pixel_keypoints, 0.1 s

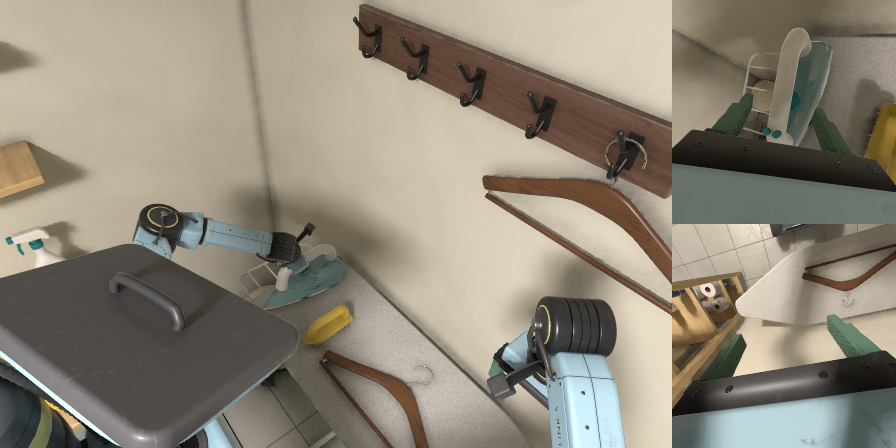R 281 275 687, 2 74 67, -60 -53 60, 110. L -106 103 1393, 16 21 97, 55 79 -26, 80. Camera 2048, -2 -74 -67

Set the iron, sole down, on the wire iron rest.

R713711500 L455542523473570521457531521
